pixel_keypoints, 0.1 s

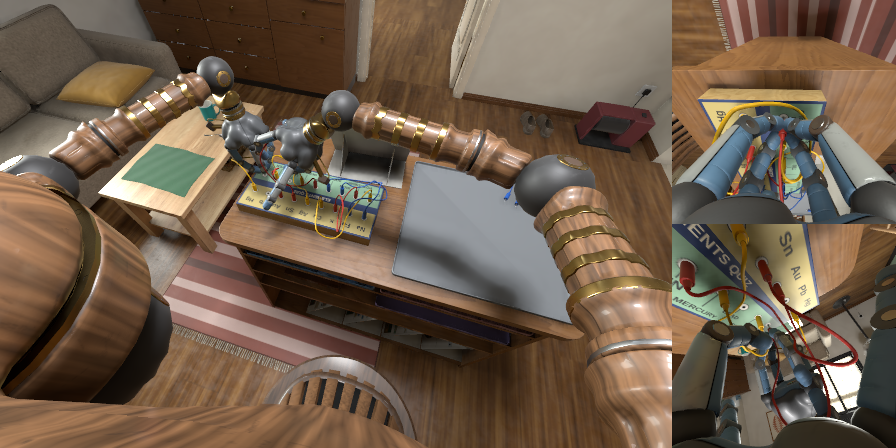R -172 -174 803, -65 23 73, -75 -34 -57, 49, tips 0 -35 169, 141 0 161, 0 34 168, -139 0 164. L -234 -182 895, 19 61 77, -45 -64 62, 6, tips 0 11 178, 13 0 179, 0 -14 178, -11 1 179. Base. Camera 722, 0 -55 -83

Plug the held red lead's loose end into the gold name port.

R463380500451416502428398496t500496500i505500496m500504501r494500496 L410367504425412501427416507t500482488i470500479m499528481r530499479 B500500500
